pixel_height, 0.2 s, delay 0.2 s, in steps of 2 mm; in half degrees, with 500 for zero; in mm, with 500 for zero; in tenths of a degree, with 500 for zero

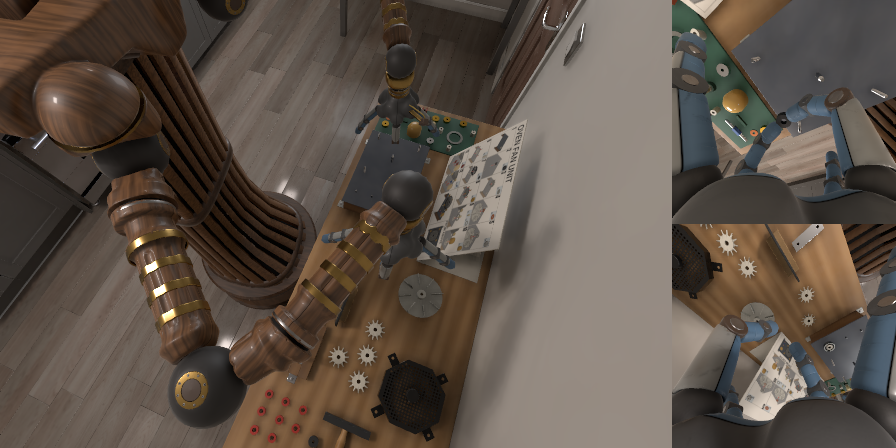R 105 780 271, 0 100 0, 22 0 98, 31, tips 0 -25 179, 145 0 159, 0 25 179, -145 0 159. L 184 934 747, 10 99 -1, -14 0 -99, 17, tips 0 18 162, 127 0 172, 0 -19 162, -127 0 171. Base. Camera 1938, -2 91 41, 100 2 0

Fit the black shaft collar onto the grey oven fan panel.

R385253579500500499501t500500500i501500499m500501500r499500499 L393149504500517500485t500499499i499500500m500502499 B500500500
